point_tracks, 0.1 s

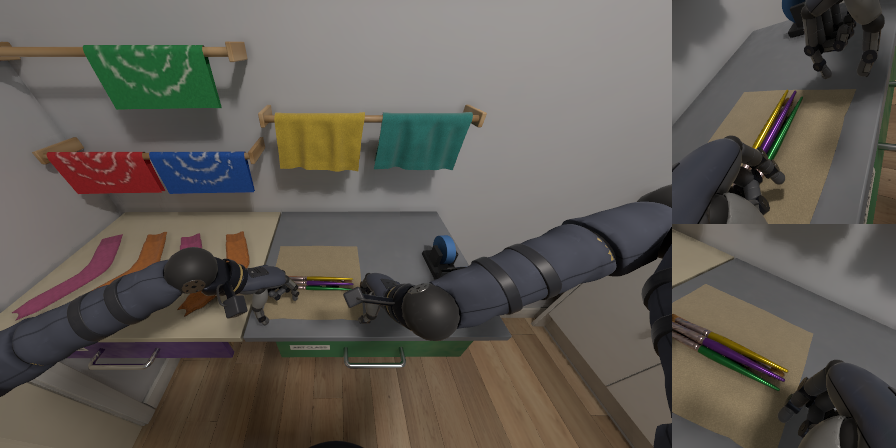R 58 190 508, -29 72 63, 0 -65 76, 20, tips 15 22 124, 15 71 126, 7 43 74, -10 41 66, -22 39 59. L -129 193 519, 11 83 55, -70 46 -55, 44, tips 15 -6 124, 15 -88 126, 6 -44 74, -10 -40 66, -21 -39 59. Base. Head 0 39. Camera 1316, 0 -78 -63
0: (383.3, 276.2, 0.433)
1: (361.5, 315.1, 0.493)
2: (360.0, 298.6, 0.523)
3: (0.015, 0.022, 0.124)
4: (0.015, 0.071, 0.126)
5: (0.007, 0.043, 0.074)
6: (-0.010, 0.041, 0.066)
7: (-0.022, 0.039, 0.059)
10: (265.0, 269.2, 0.452)
11: (267.4, 315.8, 0.501)
12: (290.7, 297.3, 0.536)
13: (0.015, -0.006, 0.124)
14: (0.015, -0.088, 0.126)
15: (0.006, -0.044, 0.074)
16: (-0.010, -0.040, 0.066)
17: (-0.021, -0.039, 0.059)
base: (0.000, 0.000, 0.000)
head: (-0.001, 0.681)

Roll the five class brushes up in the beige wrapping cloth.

0: (384.4, 275.9, 0.432)
1: (362.4, 314.9, 0.492)
2: (360.9, 298.4, 0.522)
6: (-0.010, 0.041, 0.065)
7: (-0.021, 0.039, 0.059)
10: (267.1, 270.0, 0.452)
11: (266.6, 314.8, 0.504)
12: (292.1, 299.4, 0.533)
14: (0.015, -0.089, 0.126)
16: (-0.010, -0.040, 0.065)
